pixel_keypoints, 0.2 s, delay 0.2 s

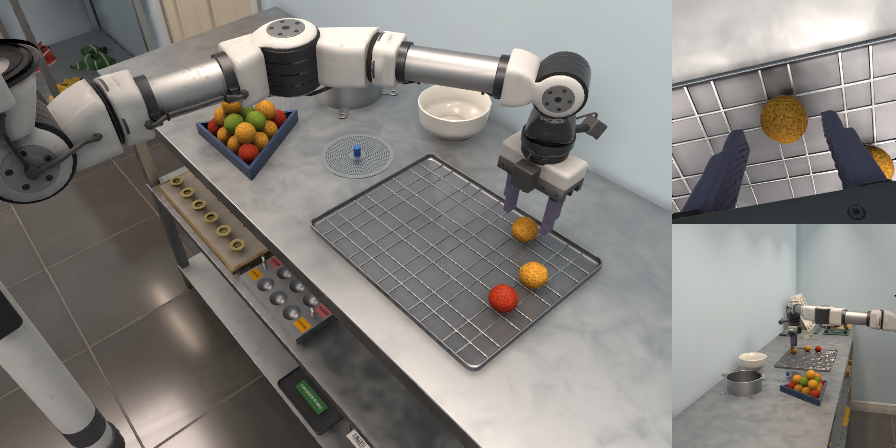R 295 -15 854, 6 71 70, 62 52 -59, 57. Base. Camera 1495, -6 -72 -69

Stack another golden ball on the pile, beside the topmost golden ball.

R702414526672490517703519530 B500500500
